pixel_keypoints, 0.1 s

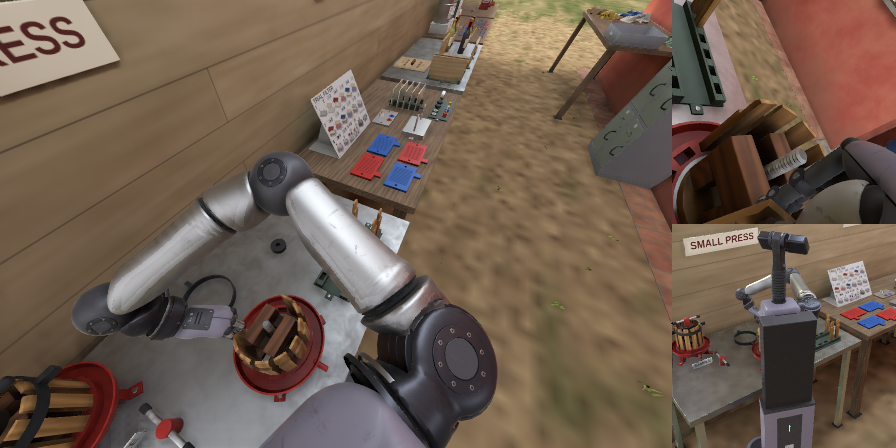R -213 208 458, 2 61 79, 100 -4 1, 3, tips 12 29 105, 20 44 106, 5 47 105, -8 36 47. Base. Head -40 52. Camera 712, 0 -61 -79

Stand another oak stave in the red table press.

R367623500391650500399650500t504515495i499495498m500496498r500500500 B500500500
